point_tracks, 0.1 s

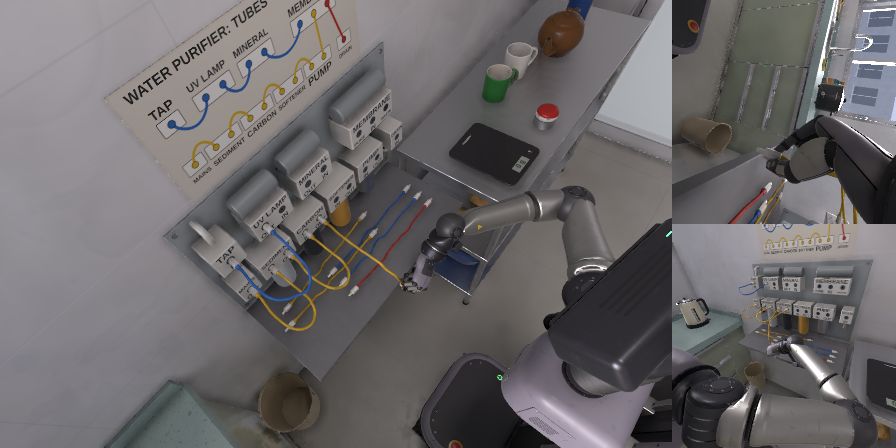R 181 159 987, -55 36 75, -9 87 -49, 3, tips 13 28 104, 13 49 105, 6 38 53, -8 36 47. Base. Camera 1786, -15 -51 -85
0: (437.6, 271.1, 0.897)
1: (403.2, 278.9, 0.993)
2: (403.2, 287.2, 0.981)
3: (0.013, 0.028, 0.104)
4: (0.013, 0.049, 0.105)
5: (0.006, 0.038, 0.053)
6: (-0.008, 0.036, 0.047)
base: (0.000, 0.000, 0.000)

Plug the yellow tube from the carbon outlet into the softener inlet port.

0: (443.4, 260.3, 0.896)
1: (404.4, 265.8, 0.985)
2: (405.0, 273.3, 0.978)
3: (0.014, 0.042, 0.100)
4: (0.015, 0.035, 0.100)
6: (-0.008, 0.036, 0.046)
